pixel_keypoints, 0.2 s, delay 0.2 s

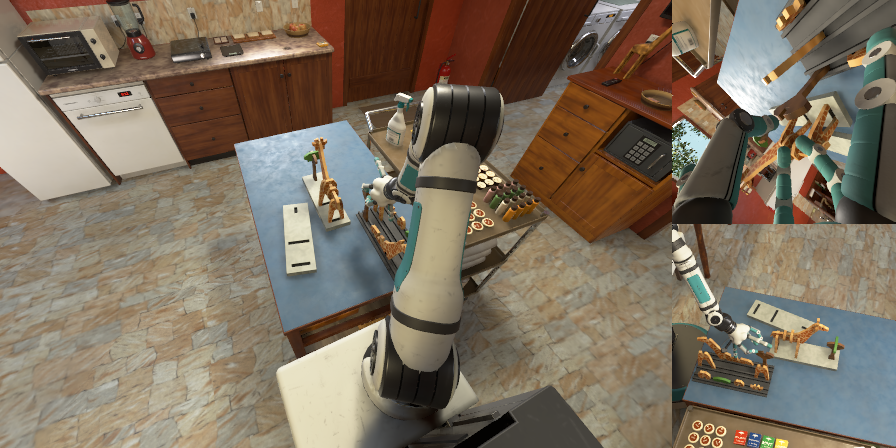R 139 -116 1022, -25 -7 97, -93 28 -22, 31, tips 0 -24 147, 113 -37 129, 14 19 146, -14 19 147, -113 -37 129. Base. Camera 929, 0 -63 -78

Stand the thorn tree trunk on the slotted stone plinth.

R546457548540455543526462542i499500500m500500500r500500500l501500500 B500500500
